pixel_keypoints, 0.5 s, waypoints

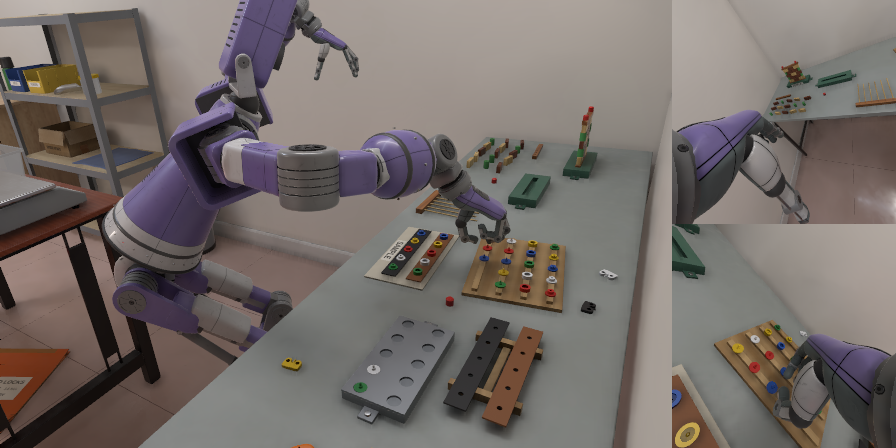R 298 43 1006, 5 91 42, 99 0 -13, 6, tips 17 32 107, 18 62 108, 6 44 74, -10 40 66. L 0 -453 1489, 6 90 43, -99 11 -9, 96, tips 15 12 123, 21 -106 124, 4 -106 125, -13 -107 122. Camera 541, -6 -90 -43

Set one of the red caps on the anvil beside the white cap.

R656444536647523535657523536t500499500i500500500m500500500r500500500 L497213500
